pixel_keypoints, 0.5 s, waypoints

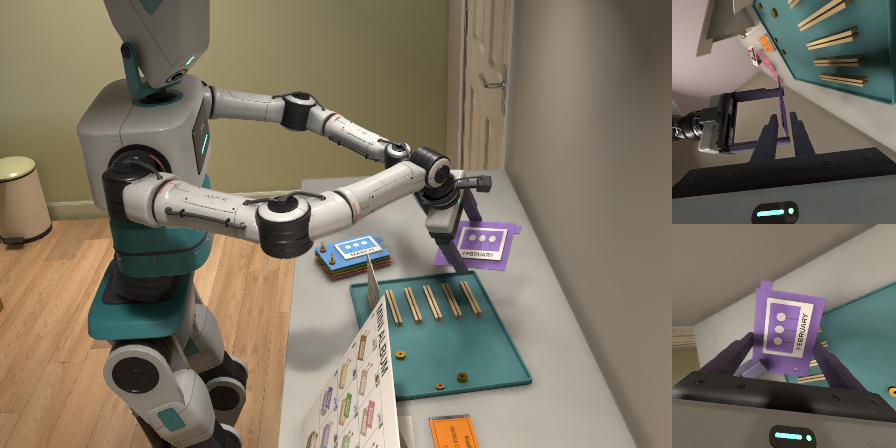R 269 38 1502, 40 54 74, -32 84 -44, 109. L 246 8 1545, 39 63 -68, 41 54 74, 22. Base. Camera 1761, -6 -87 -49

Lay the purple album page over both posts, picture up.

R613477500636488499622565500 L582442512611499512605483512 B500500500
